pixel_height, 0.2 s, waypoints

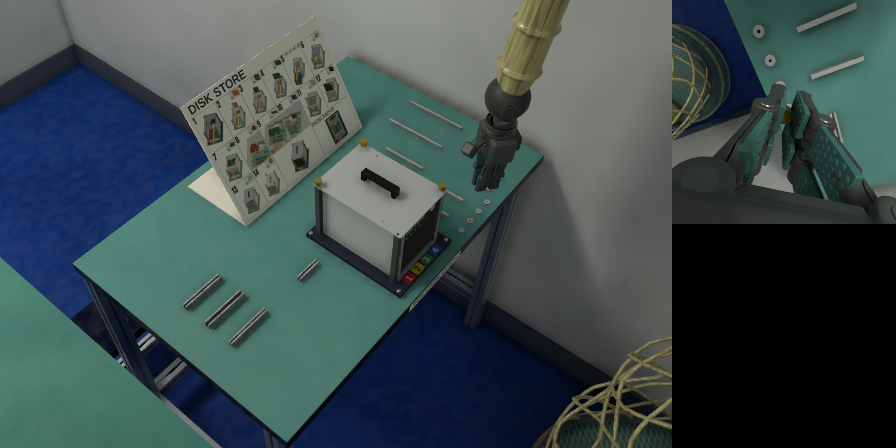R 327 1086 1023, -1 100 0, -23 -1 97, 9. Base. Camera 1187, 0 77 64, 100 0 0

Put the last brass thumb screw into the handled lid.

R478174142500483500491 B500500500
